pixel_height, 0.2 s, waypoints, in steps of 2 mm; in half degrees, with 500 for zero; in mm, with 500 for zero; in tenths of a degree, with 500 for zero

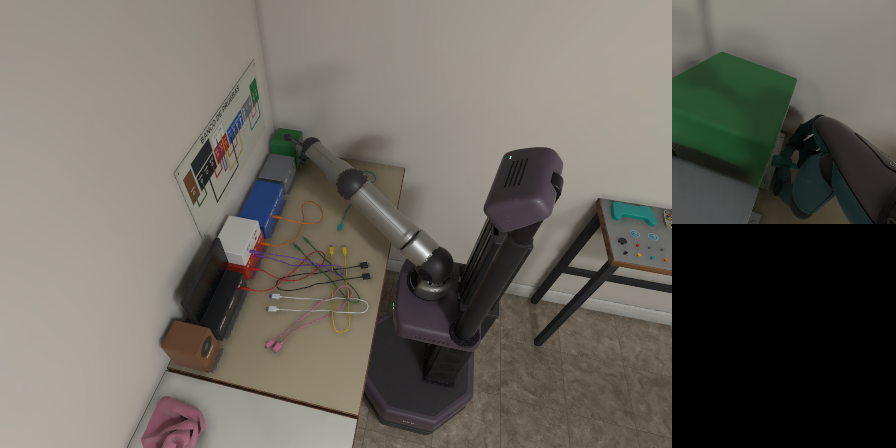R -146 1188 1325, -34 93 13, 28 -3 96, 1, tips 16 36 106, 18 59 109, 6 45 63, -10 43 56, -22 41 51. Base. Camera 1220, 0 78 63, 100 0 0

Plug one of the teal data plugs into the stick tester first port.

R300158016501502501499t507528478i507471475m500500500r500500500l500500500 B500500500
